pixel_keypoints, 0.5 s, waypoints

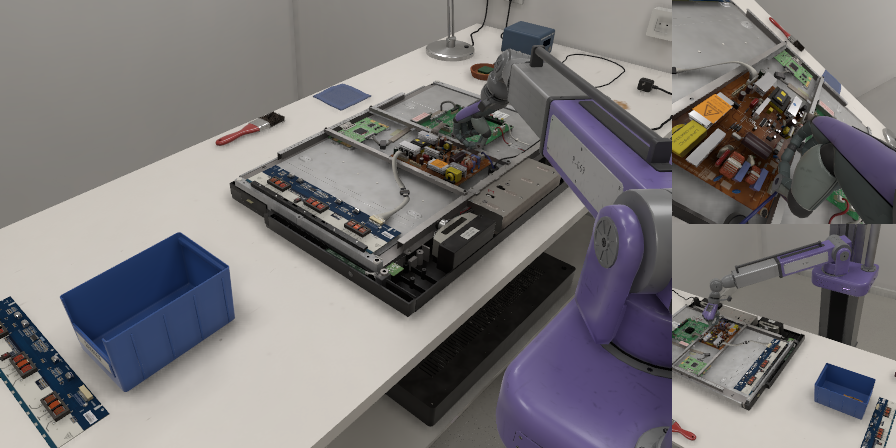R 317 -175 1430, 15 86 48, -66 -27 70, 0, tips 18 41 104, 20 53 102, 7 33 71, -8 29 65, -17 31 57. Camera 1596, -2 -80 -59

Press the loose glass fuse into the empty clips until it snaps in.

R632321500637396498630394498t501504497i501497498m500500500r500500499l500500501
